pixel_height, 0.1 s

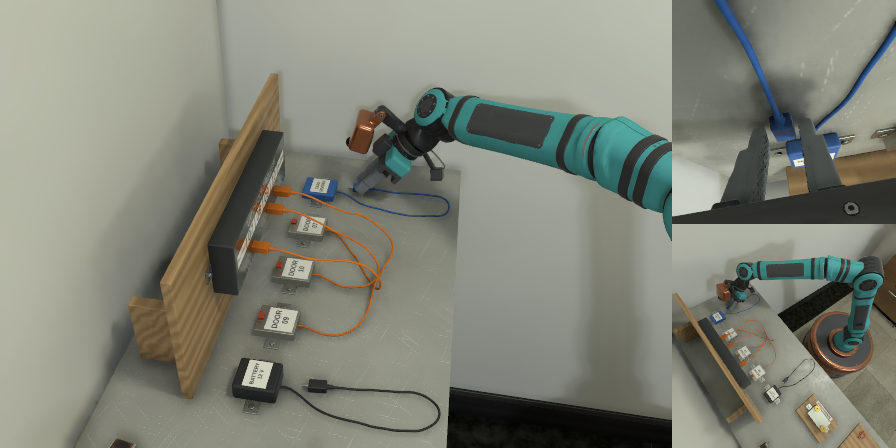R 72 829 1139, -63 77 8, -12 0 -99, 26. Camera 849, 1 64 77, 100 -2 0

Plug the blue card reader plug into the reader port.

R362182020500500500474
